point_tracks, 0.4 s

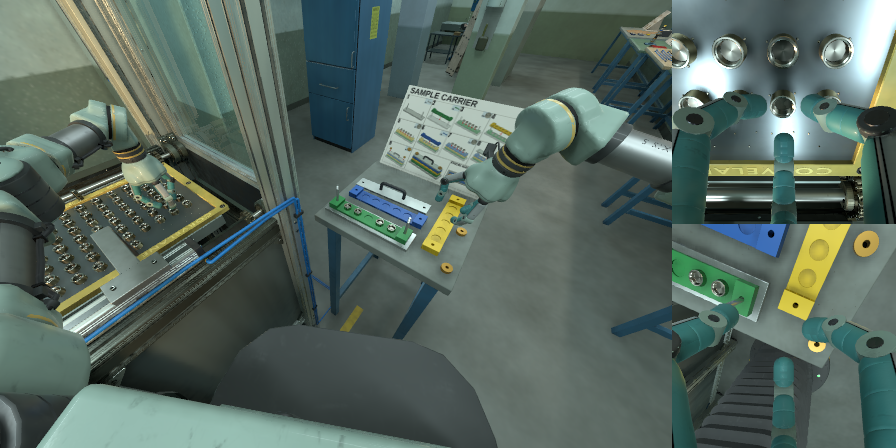R 289 -33 538, -15 49 86, 67 69 -28, 48, tips 0 -47 147, 21 12 147, -21 12 147. L -512 -67 678, 0 68 73, 12 -73 68, 32, tips 0 24 147, 21 -12 147, -21 -12 147. Base. Head 8 47. Camera 533, 0 -68 -73
0: (493.4, 175.8, 0.435)
1: (444.0, 199.8, 0.547)
2: (467.2, 219.1, 0.528)
3: (0.000, -0.047, 0.147)
4: (0.021, 0.012, 0.147)
5: (-0.021, 0.012, 0.147)
10: (140.7, 166.4, 0.591)
11: (171.3, 195.2, 0.696)
12: (160.5, 206.5, 0.661)
13: (0.000, 0.024, 0.147)
14: (0.021, -0.012, 0.147)
15: (-0.021, -0.012, 0.147)
base: (0.000, 0.000, 0.000)
head: (0.140, 0.821)

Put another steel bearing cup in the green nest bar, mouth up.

0: (493.3, 175.9, 0.435)
1: (444.0, 199.9, 0.547)
2: (467.1, 219.1, 0.529)
4: (0.022, 0.012, 0.146)
5: (-0.022, 0.013, 0.147)
10: (143.0, 169.0, 0.595)
11: (173.0, 197.3, 0.700)
12: (162.3, 208.7, 0.665)
14: (0.020, -0.012, 0.147)
head: (0.138, 0.821)
